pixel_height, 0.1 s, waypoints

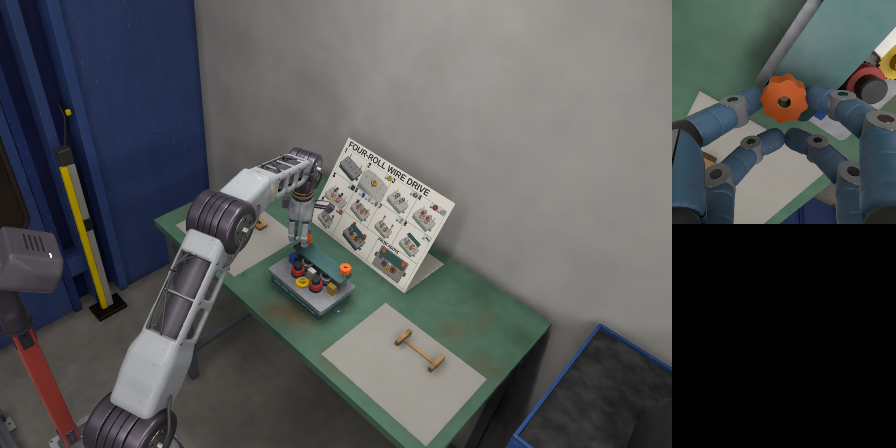R -14 1040 1145, 0 100 0, -12 0 -99, 29, tips 18 -22 146, 18 23 147, -18 7 144, -18 -7 144. Base. Camera 1156, 6 65 76, 100 -9 0

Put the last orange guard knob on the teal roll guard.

R300239116500424500503t500500500i500502500m500502500r500499500 B500500500
